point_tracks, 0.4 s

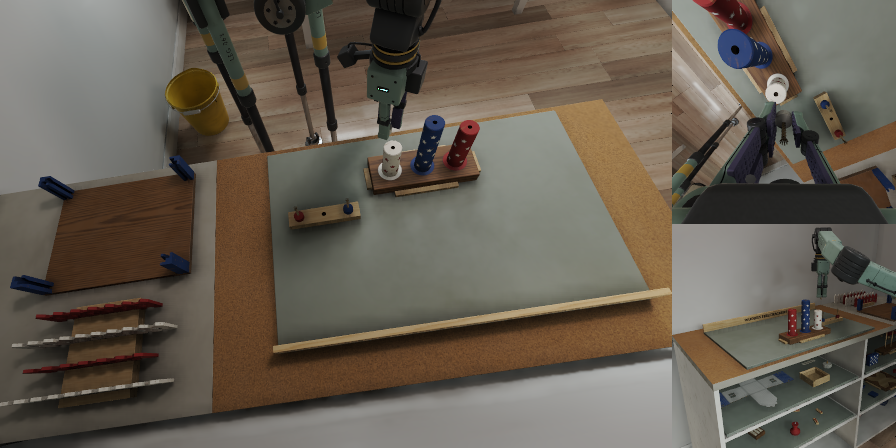R 93 -182 592, 7 40 91, -40 85 -34, 20. Base. Camera 682, -8 -39 -92
0: (391.8, 68.5, 0.482)
1: (389.7, 115.2, 0.598)
2: (382.3, 131.5, 0.585)
base: (0.000, 0.000, 0.000)

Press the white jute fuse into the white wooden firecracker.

0: (401.3, 74.9, 0.501)
1: (397.0, 120.7, 0.616)
2: (391.7, 132.7, 0.605)
